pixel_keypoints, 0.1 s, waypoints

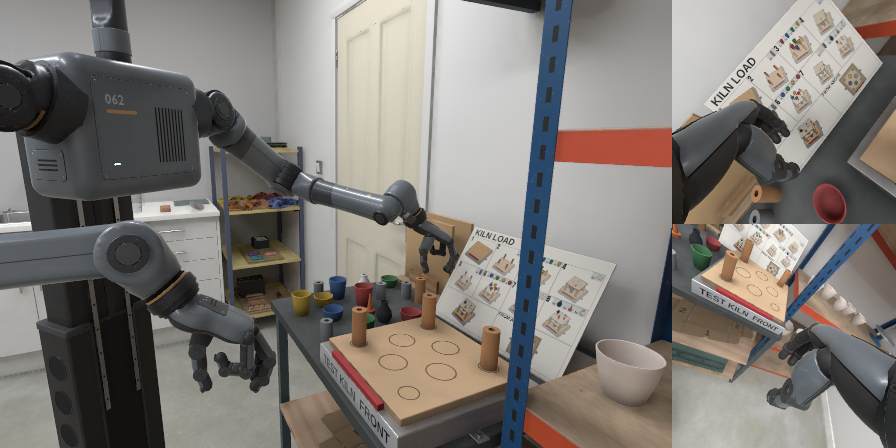R -146 215 538, 0 98 21, 99 -3 16, 50, tips 17 13 124, 27 80 125, 6 80 125, -13 40 67. L 274 118 1049, 1 98 20, -100 3 -8, 42, tips 16 -17 124, 26 -76 125, 6 -76 125, -13 -40 67. Base. Camera 498, 0 -98 -21

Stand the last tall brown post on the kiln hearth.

R391607501368731499422724502t500500500i500499500m500500500r500500499 L594498546582560545601559544t500500500i500500500m500500500r500500498 B499500500
